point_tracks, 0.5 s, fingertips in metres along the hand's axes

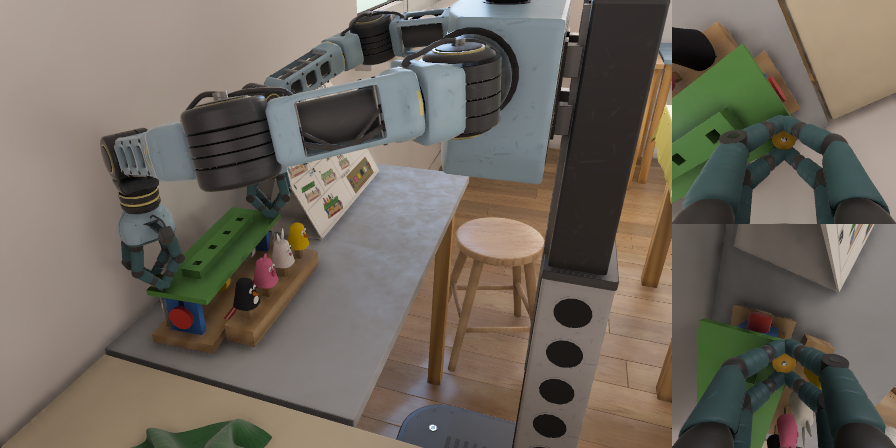R -135 -33 1150, 3 88 47, 100 -2 -2, 0, tips 19 -4 130, 19 5 131, -19 4 130, -19 -4 129. L -299 89 933, 3 88 47, -76 33 -56, 0, tips 19 3 129, 19 -4 130, -19 -3 129, -19 4 130. Base. Camera 631, -3 -88 -47
0: (264.9, 152.2, 1.093)
1: (264.9, 207.2, 1.150)
2: (274.6, 207.0, 1.149)
3 thumb: (0.019, -0.004, 0.130)
4 index: (0.019, 0.005, 0.131)
5 middle: (-0.019, 0.004, 0.130)
6 ring: (-0.019, -0.004, 0.129)
10: (142.2, 212.6, 0.876)
11: (150.6, 278.8, 0.927)
12: (161.8, 274.2, 0.938)
13 thumb: (0.019, 0.003, 0.129)
14 index: (0.019, -0.004, 0.130)
15 middle: (-0.019, -0.003, 0.129)
16 ring: (-0.019, 0.004, 0.130)
base: (0.000, 0.000, 0.000)

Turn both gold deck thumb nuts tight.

0: (264.4, 152.1, 1.094)
1: (268.2, 205.0, 1.158)
2: (271.0, 208.9, 1.142)
3 thumb: (0.019, 0.030, 0.102)
4 index: (0.019, -0.041, 0.083)
5 middle: (-0.019, -0.039, 0.086)
6 ring: (-0.019, 0.037, 0.087)
10: (142.6, 212.5, 0.876)
11: (152.2, 275.0, 0.937)
12: (161.3, 277.7, 0.929)
13 thumb: (0.019, -0.028, 0.105)
14 index: (0.019, 0.040, 0.085)
15 middle: (-0.019, 0.037, 0.086)
16 ring: (-0.019, -0.040, 0.085)
base: (0.000, 0.000, -0.001)
